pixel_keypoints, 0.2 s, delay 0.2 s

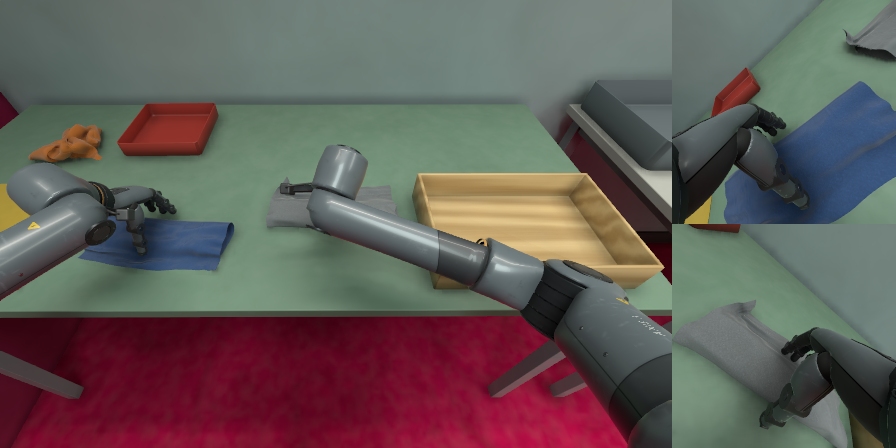R -7 -30 697, 0 66 75, 3 -75 66, 90, tips 17 -6 123, 28 100 125, 6 100 125, -17 100 121. L -384 8 662, 0 66 75, -8 75 -66, 96, tips 17 10 123, 29 -104 124, 6 -104 125, -18 -103 121. Base. Head 0 49. Camera 536, 0 -66 -75

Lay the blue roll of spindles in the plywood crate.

R495419510495508513497458506t500500500i500500500m500500500r500500500 L293445510308541509333479508t500499501i500500500m500500500r500500500 B500500500 E500500
